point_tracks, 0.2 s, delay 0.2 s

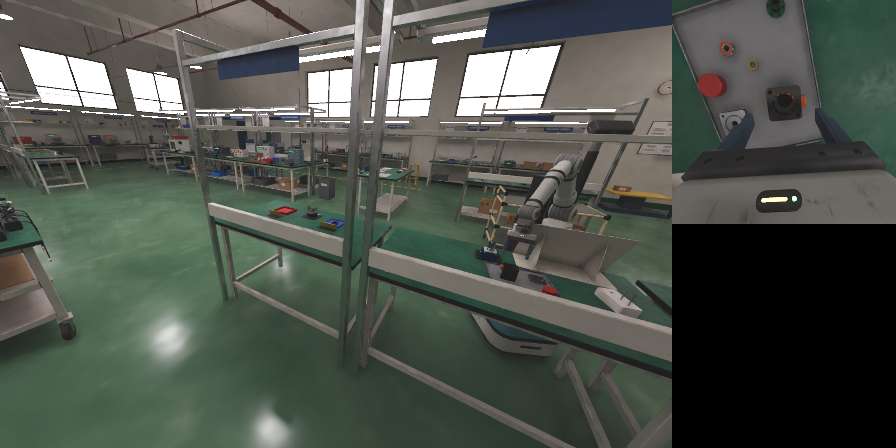R 940 160 1176, -14 97 20, -84 -23 50, 88. Base. Camera 1492, 3 -93 -37
0: (521.2, 231.6, 1.152)
1: (527.1, 256.7, 1.149)
2: (501.7, 250.6, 1.203)
base: (0.000, 0.000, 0.000)

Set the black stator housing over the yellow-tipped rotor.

0: (518.8, 237.6, 1.162)
1: (524.6, 262.5, 1.159)
2: (499.5, 256.3, 1.212)
